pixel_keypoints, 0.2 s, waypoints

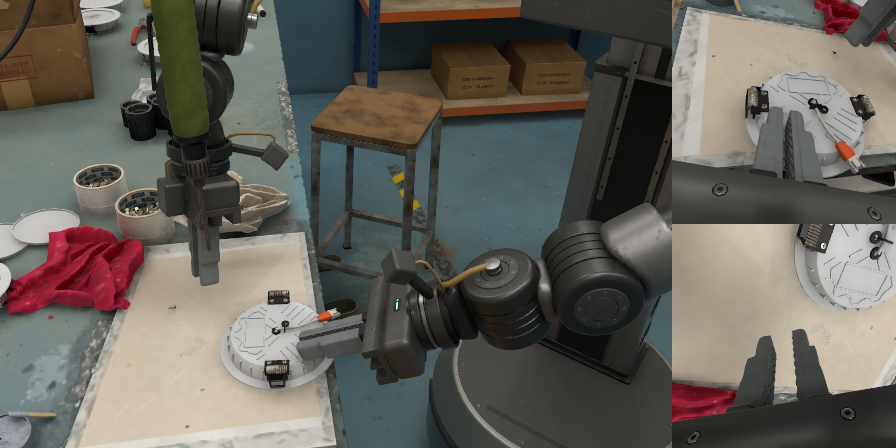R -152 53 766, -3 93 37, 52 33 -79, 16. L -26 127 699, -90 27 34, 14 -56 82, 4. Camera 1327, 0 -82 -57

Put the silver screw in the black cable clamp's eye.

R339433496348565509351587505 L581644503478668506473698501
